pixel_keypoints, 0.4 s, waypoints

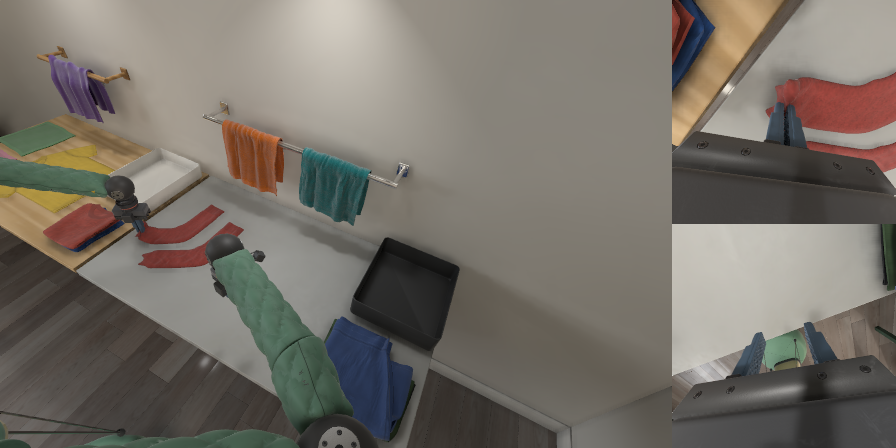R -280 213 890, -9 71 70, 80 47 -37, 55. L -782 20 1256, -9 71 70, 99 0 12, 3. Base. Camera 1011, 9 -71 -70

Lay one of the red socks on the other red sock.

R395573500 L305427429317465434314465435 B500500500
